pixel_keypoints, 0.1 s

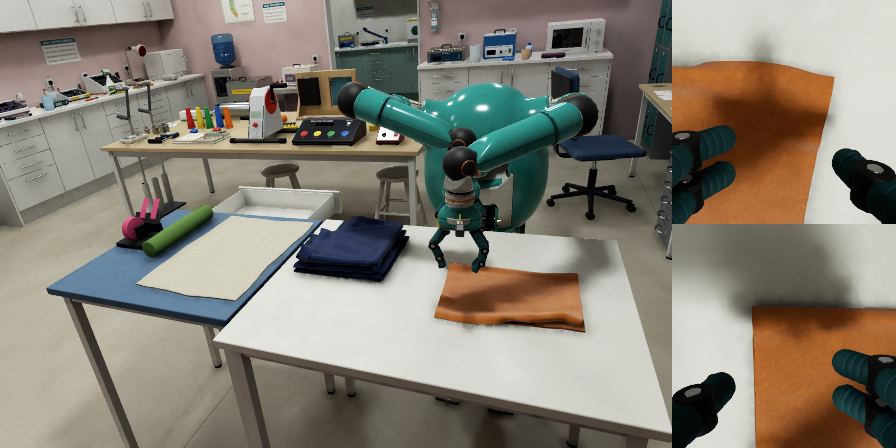R 327 15 1202, 12 90 42, 95 2 -30, 56, tips 0 -37 146, 12 36 147, -12 36 147. L 278 88 1045, 10 90 42, -96 -3 29, 56, tips 0 37 146, 12 -36 147, -12 -36 147. Base. Camera 1476, -10 -90 -41

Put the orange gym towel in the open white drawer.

R625447503612509504639511502t500500500i500500500m500500500 L616488509600557509630562507t500500500i500500500m500500500 B500500500
